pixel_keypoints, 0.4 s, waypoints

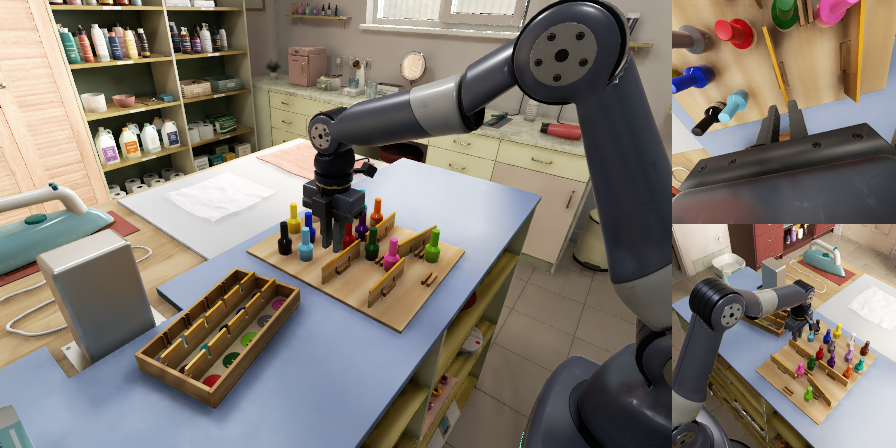R -7 39 729, -2 87 50, 81 31 -50, 15. Base. Camera 492, 2 -86 -51

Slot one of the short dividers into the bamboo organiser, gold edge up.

R507447536499522534513530534 B500500500
